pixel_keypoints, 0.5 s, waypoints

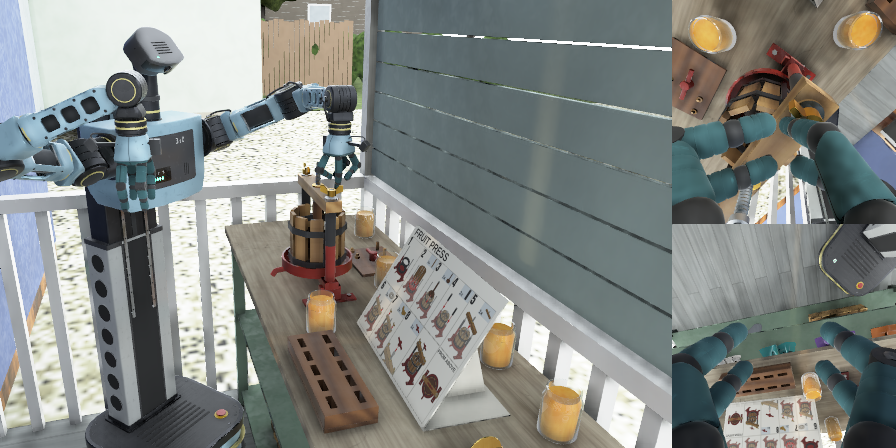R -403 -52 1155, -2 94 34, -12 -34 93, 57, tips 19 -37 131, 19 37 132, -19 36 131, -19 -36 131. L 5 -106 1488, -3 94 34, -60 25 -75, 0, tips 1 4 134, 19 -13 106, -19 -12 106, -19 13 106. Base. Camera 742, 2 -94 -34

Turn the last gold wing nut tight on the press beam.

R298375499300470502307454497t500500500i500500500m500500500r500500500 L492378474491448476493446473t500494497i500500500m500501500r500499500 B500500500
